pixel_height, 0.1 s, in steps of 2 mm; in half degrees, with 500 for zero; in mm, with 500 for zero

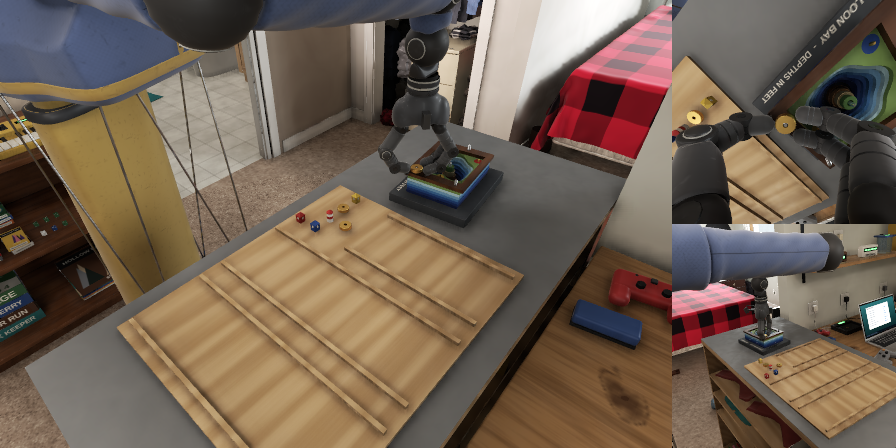R 153 500 793, 1 100 1, 100 -1 9, 24, tips 0 -24 159, 15 23 160, -15 22 160. Camera 1438, -2 63 78, 100 4 0

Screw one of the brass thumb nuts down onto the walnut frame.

R415170469500452500499t500500500i500501500m500500500
